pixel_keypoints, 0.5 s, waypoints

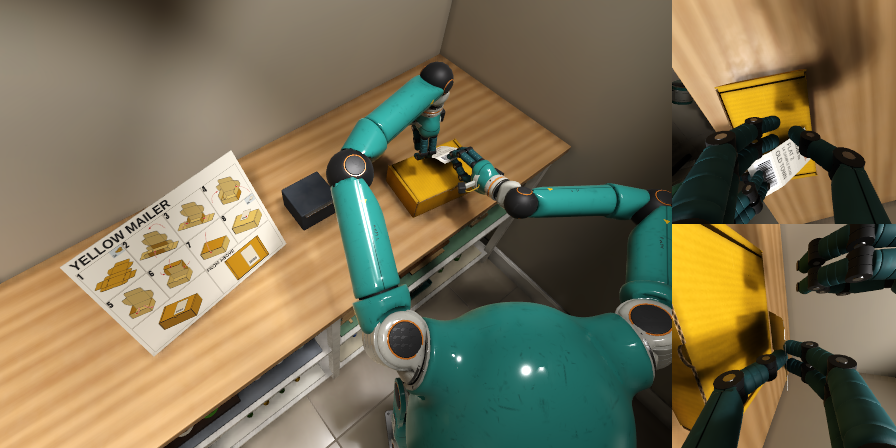R 321 -176 1098, -43 -55 72, -15 -74 -66, 0, tips 0 -5 145, 12 8 146, -12 8 146. L 224 -199 1087, 3 49 87, -24 -84 48, 9, tips 0 14 145, 12 -12 146, -12 -12 146. Base. Camera 976, 0 -53 -85

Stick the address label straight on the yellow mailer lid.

R648432500617408502617395498t500511494i500490495m500491496 L600321527587367522592374526t500500500i500500500m500500500 B500500500
